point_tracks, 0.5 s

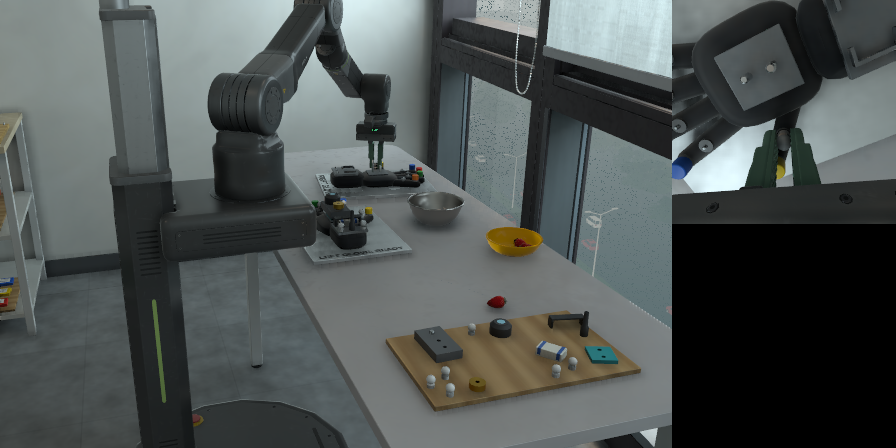R 117 -177 2120, 0 94 35, -98 -7 19, 12. Base. Camera 637, 0 -94 -35
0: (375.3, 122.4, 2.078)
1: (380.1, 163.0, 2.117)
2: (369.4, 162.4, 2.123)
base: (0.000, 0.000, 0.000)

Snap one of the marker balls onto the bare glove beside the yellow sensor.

0: (375.3, 121.7, 2.078)
1: (382.1, 162.4, 2.115)
2: (367.3, 161.7, 2.124)
